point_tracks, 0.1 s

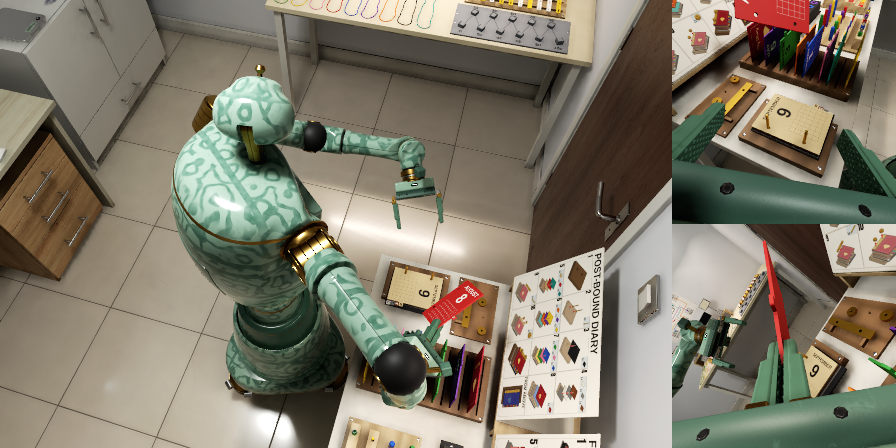R 253 254 1336, 52 -58 63, 58 78 24, 3. L 242 -6 1538, 14 99 -7, -98 15 14, 110. Base. Camera 1521, -2 -51 -86
0: (415.8, 360.1, 1.260)
1: (433.5, 321.2, 1.333)
2: (438.3, 327.8, 1.339)
10: (412.8, 180.2, 1.547)
11: (396.4, 224.3, 1.547)
12: (441.6, 217.7, 1.529)
base: (0.000, 0.000, 0.000)

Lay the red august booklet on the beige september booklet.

0: (400.5, 341.2, 1.307)
1: (424.6, 305.5, 1.367)
2: (427.5, 311.3, 1.374)
10: (412.8, 180.2, 1.547)
11: (396.5, 224.3, 1.547)
12: (441.6, 217.8, 1.529)
